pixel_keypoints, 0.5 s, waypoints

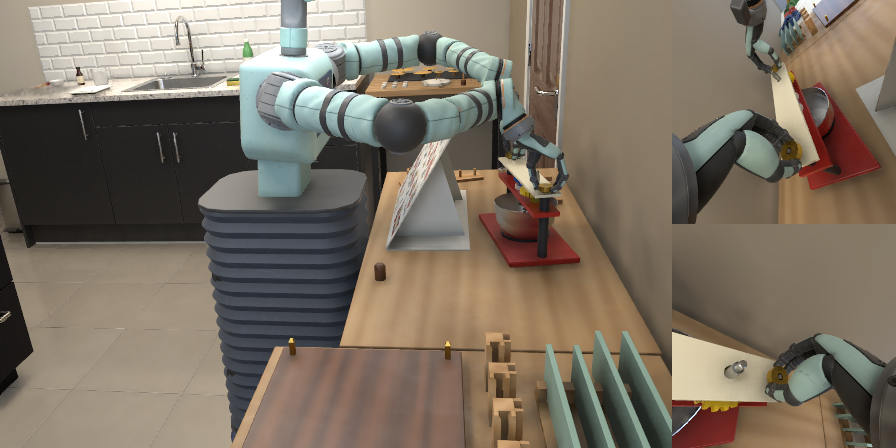R 428 -78 1298, 7 93 36, 86 13 -50, 20, tips 14 23 104, 21 55 105, 5 56 105. L 427 -172 1538, 8 92 38, -31 -33 89, 20, tips 13 -24 104, 20 -57 106, 5 -54 105. Base. Camera 605, -7 -93 -36

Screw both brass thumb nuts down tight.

R710355498703439499711443498t500508498i499495499m500497499 L674320501674391496673395504t500493498i499508498m500506498 B500500500
